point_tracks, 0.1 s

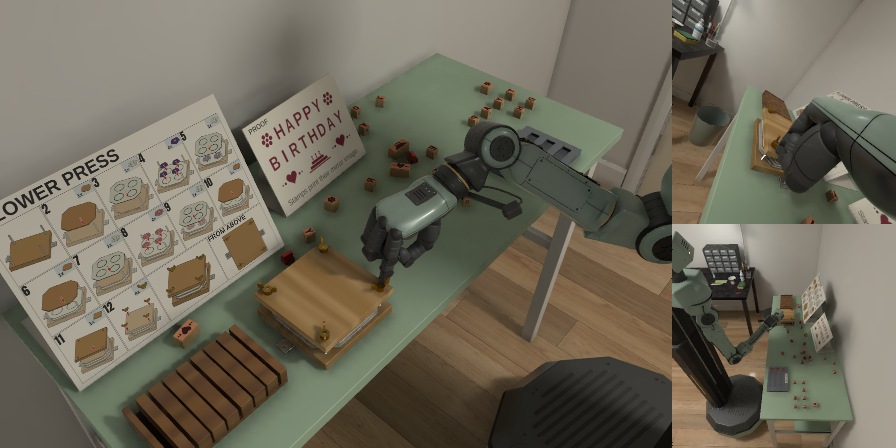R 82 79 999, -32 81 49, -81 4 -59, 0, tips 28 53 96, 23 60 150, 8 53 89, -13 48 80. Base. Camera 823, -1 -72 -69
0: (414.3, 210.6, 0.940)
1: (390.7, 271.0, 1.004)
2: (381.3, 272.1, 0.993)
3: (0.028, 0.053, 0.096)
4: (0.023, 0.060, 0.150)
5: (0.008, 0.053, 0.089)
6: (-0.013, 0.048, 0.080)
base: (0.000, 0.000, 0.000)

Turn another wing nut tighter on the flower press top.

0: (414.0, 212.1, 0.937)
1: (391.2, 273.2, 1.001)
2: (381.8, 274.5, 0.989)
4: (0.024, 0.053, 0.148)
base: (0.000, 0.000, 0.001)
